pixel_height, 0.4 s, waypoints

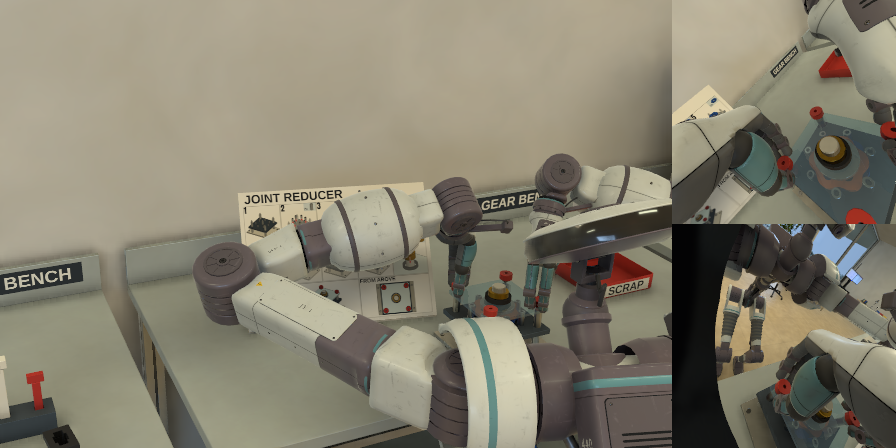R 432 834 1590, -1 100 -2, -45 -2 -89, 24, tips 21 36 153, 34 81 155, 9 81 154. L 273 832 1645, 1 100 1, -12 1 -99, 23, tips 21 -36 154, 34 -80 155, 9 -80 155. Base. Camera 959, 1 39 92, 100 -2 0

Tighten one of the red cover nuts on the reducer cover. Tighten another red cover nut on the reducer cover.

R539297125500499500481t502513496i499494498m499495498 L458282128500499500481t501484495i499509497m499509496 B500500500
